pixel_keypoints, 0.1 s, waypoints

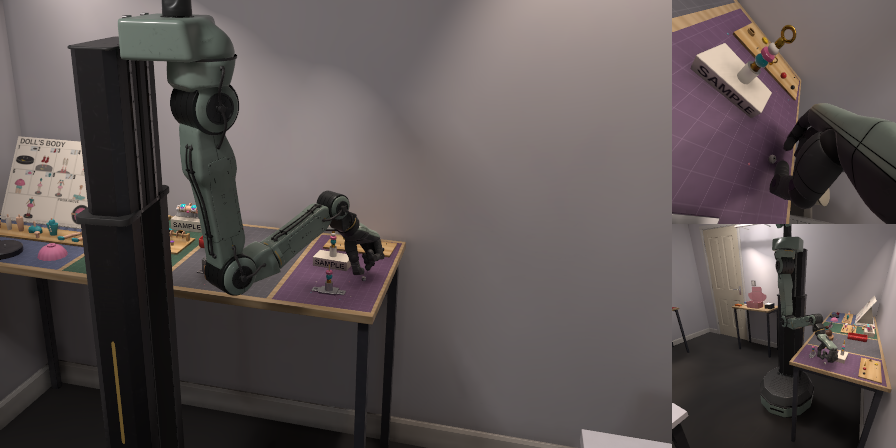R 88 141 1973, 23 96 17, 49 -26 83, 10, tips 23 36 128, 23 78 131, 8 52 89, -13 48 80. Base. Camera 1637, 2 -94 -35

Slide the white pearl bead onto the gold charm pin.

R522512498528573502531569498t500500500i501500499m500500500r500500500 B500500500
